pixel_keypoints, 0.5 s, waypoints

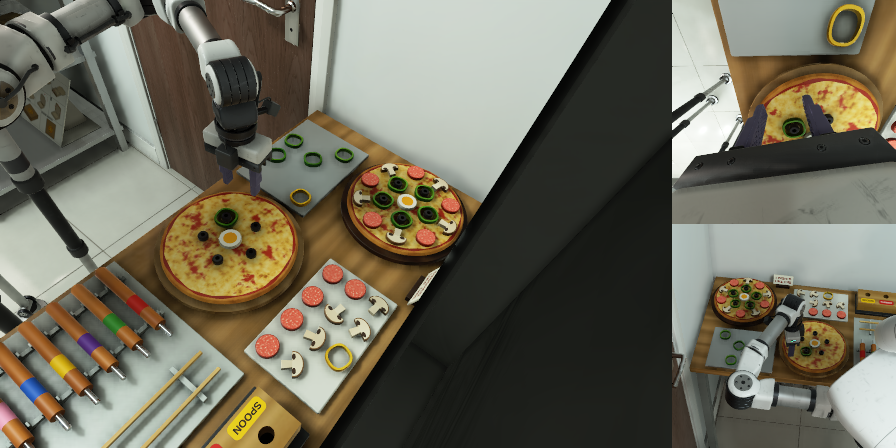R -183 -80 801, -12 61 78, 90 39 -17, 50. Base. Camera 674, 11 -61 -79

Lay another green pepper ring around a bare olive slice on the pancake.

R439311636428368627449393614 B500500500
